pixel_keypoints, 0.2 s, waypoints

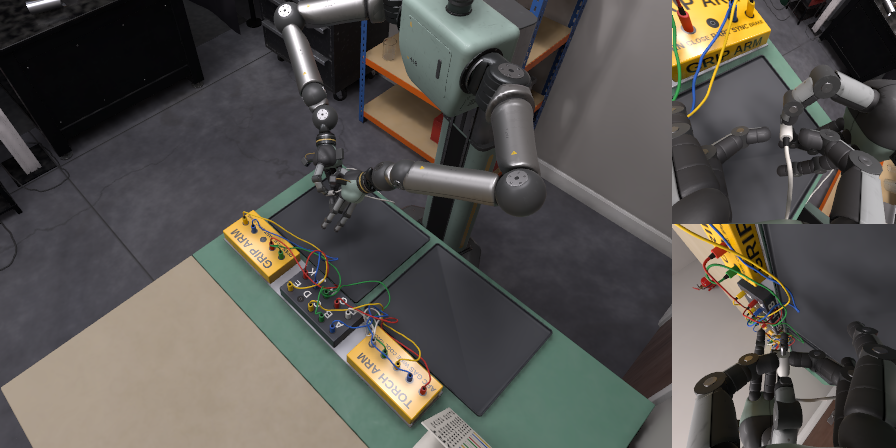R -23 -83 1477, 4 99 -11, 56 7 82, 7, tips 0 -14 128, 23 77 145, 0 11 130, -23 77 145. L -16 -88 1469, -63 15 77, 6 -97 24, 28, tips 0 24 129, 23 -103 129, 0 -21 131, -23 -102 129. Base. Camera 1271, -1 -59 -81

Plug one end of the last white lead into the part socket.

R490397500490456502493457498t500508495i500500500m500486491r500500500 L520442504493445503493464504t500497500i500500500m500505500r500499499 B500500500
